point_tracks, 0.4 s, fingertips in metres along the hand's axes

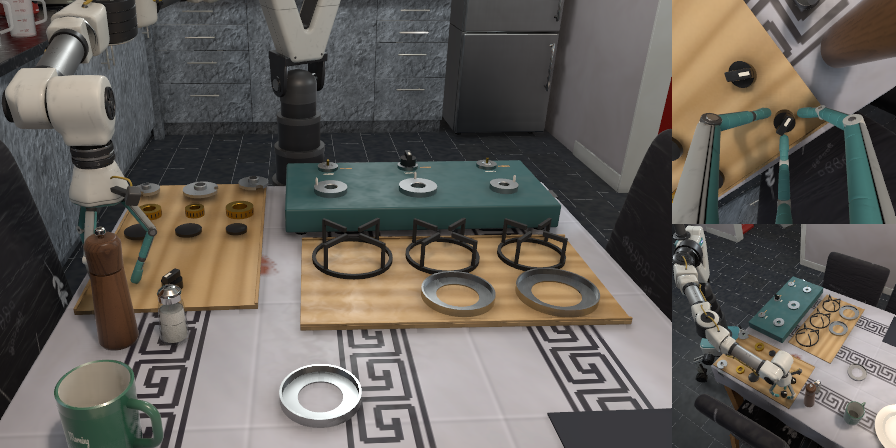R -355 92 1011, 0 90 44, -91 18 -37, 46, tips 0 -29 199, 25 15 199, -25 15 199. Base. Camera 549, 1 -90 -44
0: (102.5, 212.5, 0.958)
1: (135.4, 275.7, 1.023)
2: (92.7, 284.4, 0.999)
3 thumb: (0.000, -0.029, 0.199)
4 index: (0.025, 0.015, 0.199)
5 middle: (-0.025, 0.015, 0.199)
base: (0.000, 0.000, 0.000)

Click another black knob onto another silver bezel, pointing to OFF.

0: (102.5, 212.5, 0.958)
1: (131.9, 276.4, 1.021)
2: (96.4, 283.7, 1.001)
3 thumb: (0.000, -0.021, 0.199)
4 index: (0.020, 0.012, 0.199)
5 middle: (-0.021, 0.012, 0.199)
